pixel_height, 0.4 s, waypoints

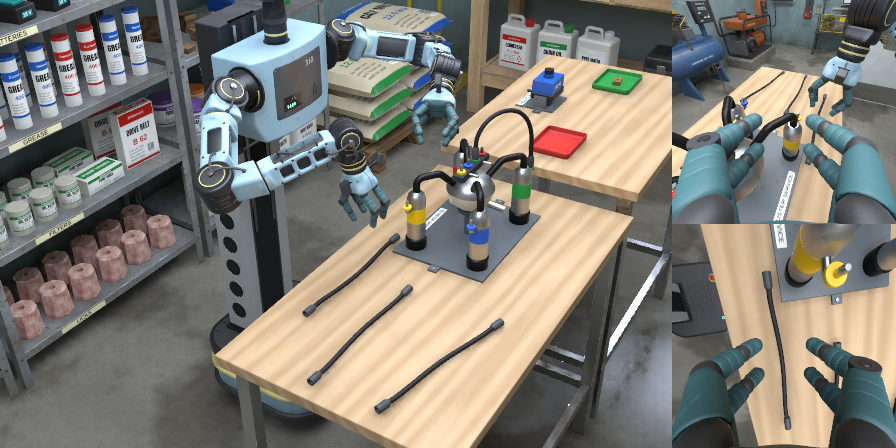R 28 1035 1657, 20 98 5, 72 -11 -68, 44, tips 18 -30 131, 19 31 131, -19 31 131, -19 -30 131. L 195 911 1812, -23 42 -88, -97 0 25, 44, tips 18 30 131, 19 -30 131, -19 -30 131, -19 30 131. Base. Camera 1179, -2 54 84, 100 5 0

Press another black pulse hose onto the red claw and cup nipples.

R365229104493488522501t500500500m500500500r500500500 L420143250500501500501t500501500i500500500m500500500r500500500 B500500500
